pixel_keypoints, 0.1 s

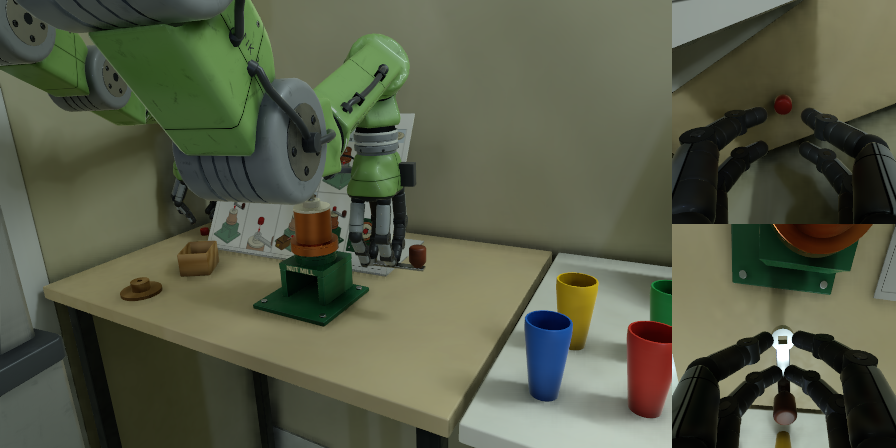R 65 43 737, 7 95 31, 41 -31 86, 16, tips 18 -17 146, 18 15 146, -18 7 147, -18 -10 146. L -315 -24 1188, -1 90 43, -87 20 -44, 30, tips 18 23 147, 18 -23 146, -18 -23 147, -18 23 147. Base. Camera 1160, -6 -95 -30

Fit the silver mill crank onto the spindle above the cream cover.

R524368503526495510531489493t500512495i500483493m500483492r500517492 L359410500356486501374480499t500500500i500500500m500500500r500500500 B500500500
